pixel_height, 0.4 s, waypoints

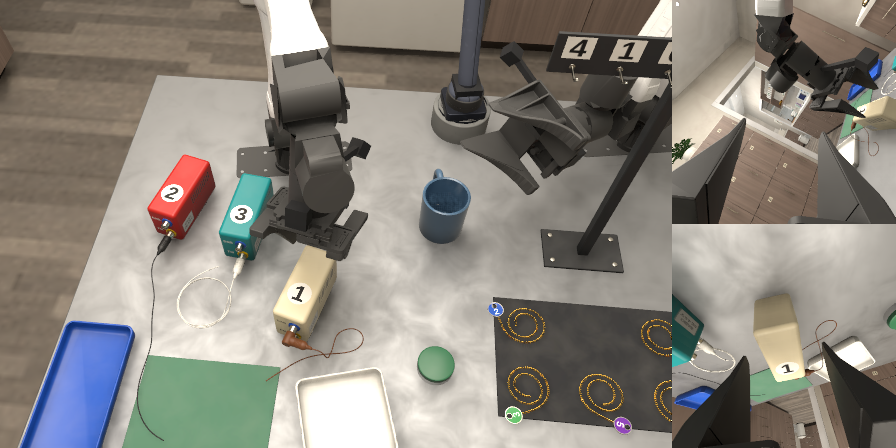R -30 749 482, -8 94 -34, 93 -5 -36, 75. L 185 613 576, -82 -25 -52, -31 95 4, 75. Camera 850, -1 82 57, 100 1 0

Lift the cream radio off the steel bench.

R308283033501500506500 L481124236500500500500
